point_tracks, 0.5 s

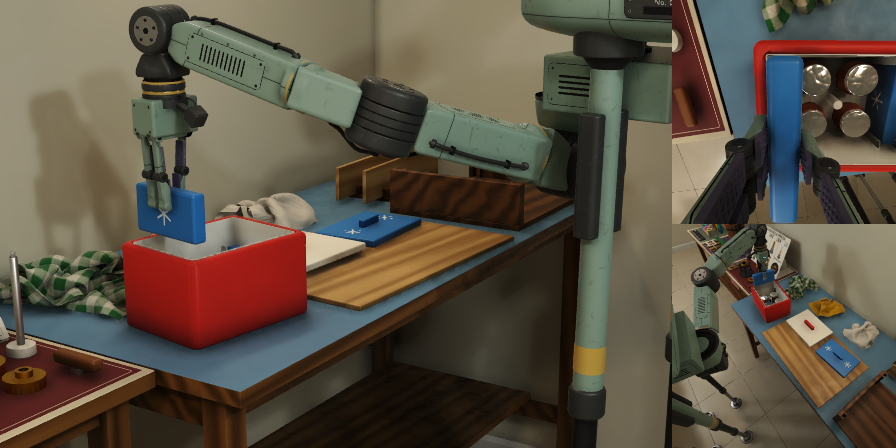R -249 -44 1676, 2 97 25, 69 -19 70, 24. Base. Camera 596, -2 -97 -25
0: (164.2, 114.3, 1.646)
1: (156.8, 196.4, 1.661)
2: (180.0, 191.3, 1.691)
base: (0.000, 0.000, 0.000)

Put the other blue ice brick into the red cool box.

0: (166.1, 130.8, 1.651)
1: (160.0, 212.0, 1.669)
2: (180.0, 207.3, 1.696)
